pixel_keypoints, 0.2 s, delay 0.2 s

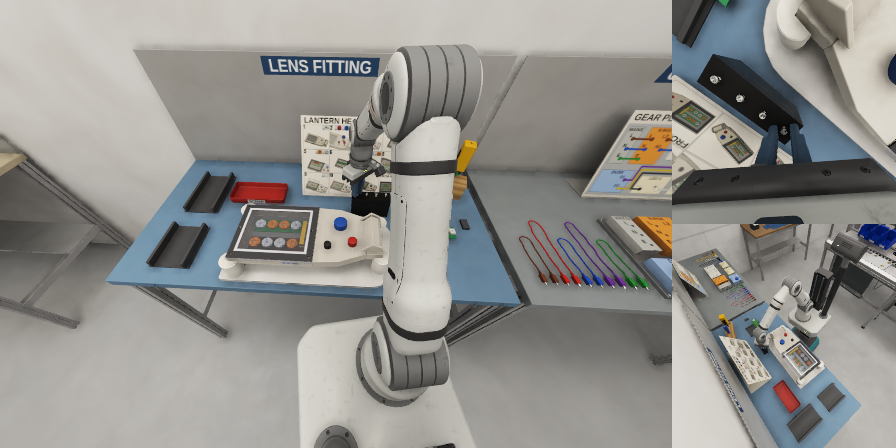R 75 -115 802, 0 63 78, -74 52 -42, 16. Base. Head -8 51. Camera 641, 0 -63 -78

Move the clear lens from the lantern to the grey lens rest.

R518404440520442453512450454 B500500500
